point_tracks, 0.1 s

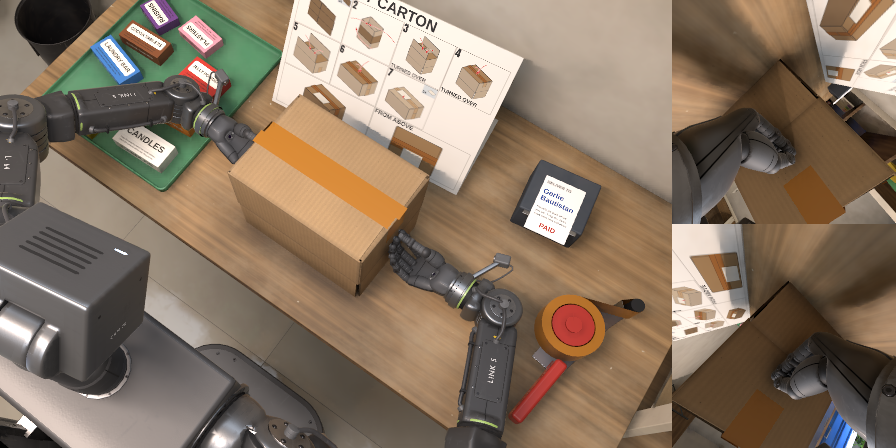R 112 23 1124, -67 -66 -33, -44 0 90, 0, tips 11 35 103, 19 40 105, 3 41 105, -10 42 102, -23 43 92. L -123 -137 1186, 67 26 -69, -44 -60 -66, 0, tips 12 -35 104, 18 -41 105, 3 -41 105, -10 -42 102, -23 -44 92. Base. Camera 1182, 0 -36 -93
0: (445.4, 281.5, 1.163)
1: (404.4, 236.5, 1.115)
2: (398.2, 236.3, 1.133)
3: (0.011, 0.035, 0.103)
4: (0.019, 0.040, 0.105)
5: (0.003, 0.041, 0.105)
6: (-0.010, 0.042, 0.102)
7: (-0.023, 0.043, 0.092)
10: (228.3, 134.9, 1.269)
11: (263.4, 142.6, 1.180)
12: (269.1, 150.3, 1.193)
13: (0.012, -0.035, 0.104)
14: (0.018, -0.041, 0.105)
15: (0.003, -0.041, 0.105)
16: (-0.010, -0.042, 0.102)
17: (-0.023, -0.044, 0.092)
base: (0.000, 0.000, 0.000)

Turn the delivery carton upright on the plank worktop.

0: (441.0, 278.7, 1.164)
1: (399.9, 233.7, 1.116)
2: (393.8, 233.5, 1.134)
3: (0.012, 0.039, 0.103)
4: (0.019, 0.041, 0.105)
5: (0.004, 0.041, 0.104)
10: (232.0, 137.4, 1.266)
11: (267.5, 145.3, 1.176)
12: (273.2, 153.0, 1.190)
13: (0.013, -0.039, 0.103)
14: (0.018, -0.039, 0.104)
15: (0.003, -0.040, 0.105)
16: (-0.010, -0.043, 0.102)
